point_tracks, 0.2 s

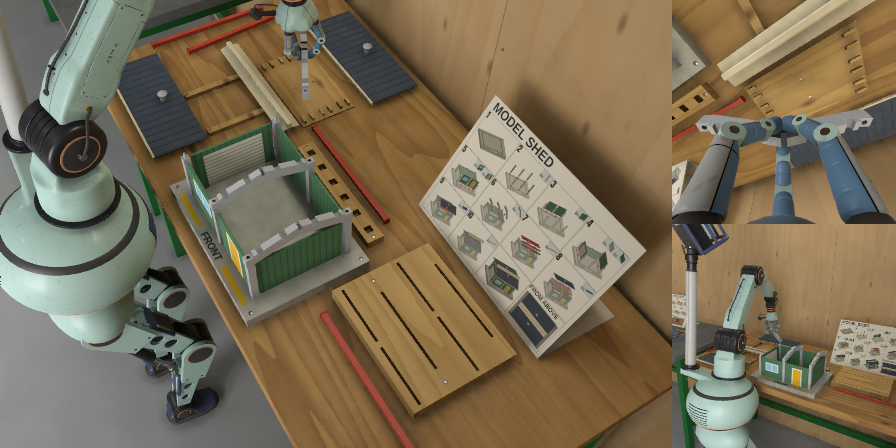R -81 -394 1625, 5 58 81, 48 -72 49, 7, tips 0 -9 144, 6 1 145, -18 9 146. Base. Camera 1218, 0 -59 -81
0: (295.1, 8.9, 1.527)
1: (296.9, 55.6, 1.618)
2: (302.9, 48.5, 1.631)
3: (0.000, -0.009, 0.144)
4: (0.006, 0.001, 0.145)
5: (-0.018, 0.009, 0.146)
base: (0.000, 0.000, 0.000)

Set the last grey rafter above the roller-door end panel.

0: (286.5, 14.0, 1.503)
1: (289.0, 60.4, 1.594)
2: (294.6, 55.6, 1.603)
3: (0.000, 0.003, 0.137)
4: (-0.014, -0.004, 0.132)
5: (0.004, -0.004, 0.132)
